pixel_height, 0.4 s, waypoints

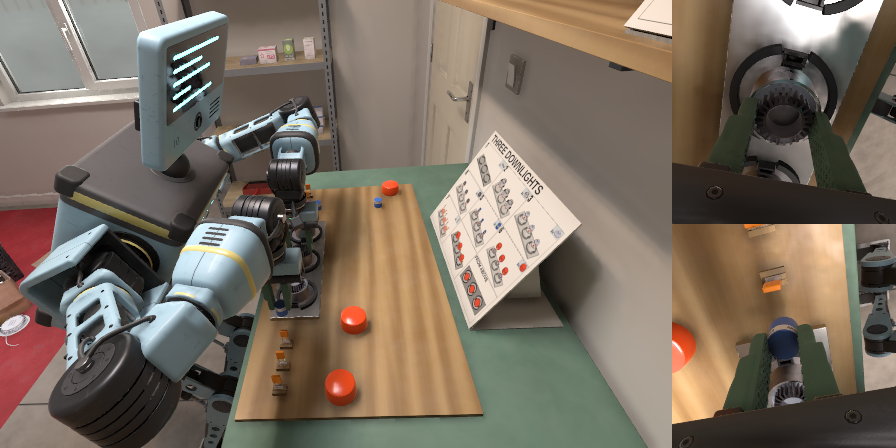R -155 538 508, 0 100 0, -100 0 2, 22. L -138 573 725, -1 100 0, -100 -1 1, 41. Base. Camera 643, -5 57 82, 100 8 0

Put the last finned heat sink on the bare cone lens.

R279301105500500500478 L299246072500500500511
